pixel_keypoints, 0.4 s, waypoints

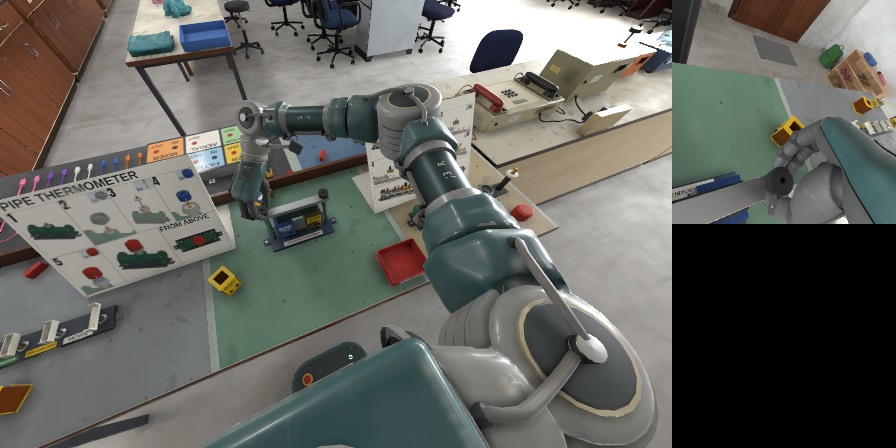R -199 -38 603, -1 54 84, -38 78 -50, 22, tips 16 28 124, 24 65 125, 6 65 125, -10 41 60, -21 40 54. Base. Head -24 57. Camera 657, 0 -54 -84

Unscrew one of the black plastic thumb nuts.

R411431498424473492427483506t500516496i499494498m500492497r500502496l500501498 B500500500
